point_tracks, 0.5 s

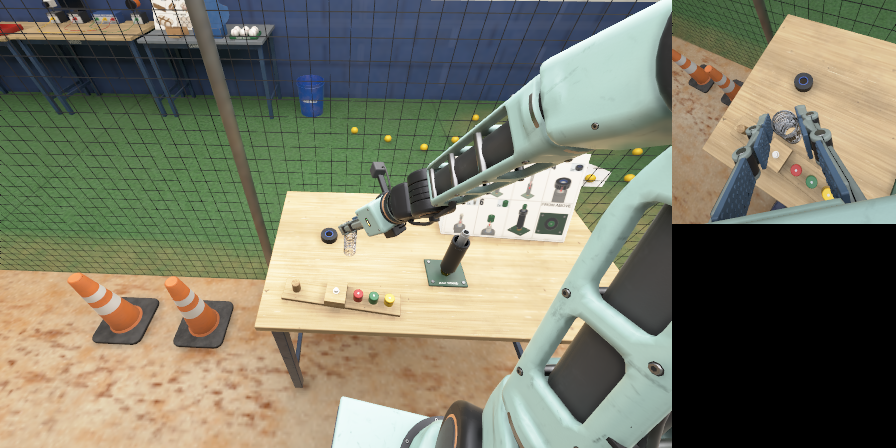R 40 1 692, -38 17 91, 78 -46 41, 33. Base. Camera 777, 0 -68 -74
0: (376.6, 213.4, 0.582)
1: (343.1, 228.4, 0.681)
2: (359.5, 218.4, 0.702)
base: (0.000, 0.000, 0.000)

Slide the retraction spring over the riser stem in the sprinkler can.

0: (426.5, 193.7, 0.565)
1: (389.8, 207.6, 0.673)
2: (406.3, 201.6, 0.687)
